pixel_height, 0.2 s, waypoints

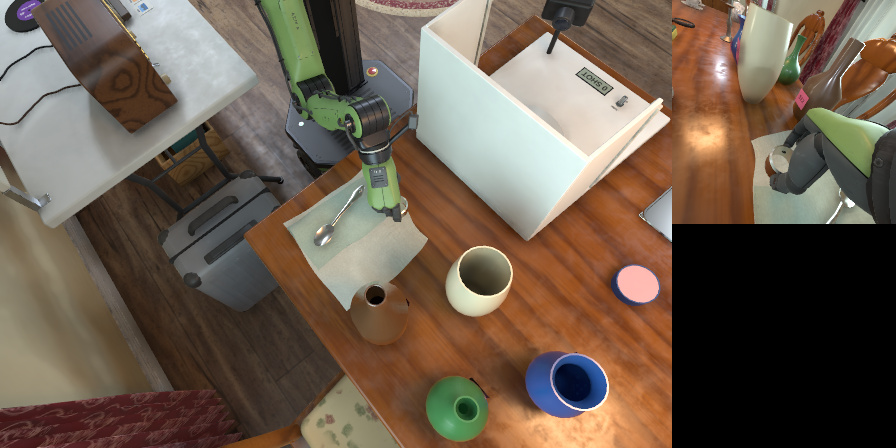R 10 910 393, 18 98 -1, -2 -1 -100, 23, tips 15 19 124, 16 70 125, 6 45 63, -10 42 56. Camera 983, -13 92 37, 99 14 0

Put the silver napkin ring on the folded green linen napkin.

R377203061500514500485t501512498i501489497m500500500r500499500
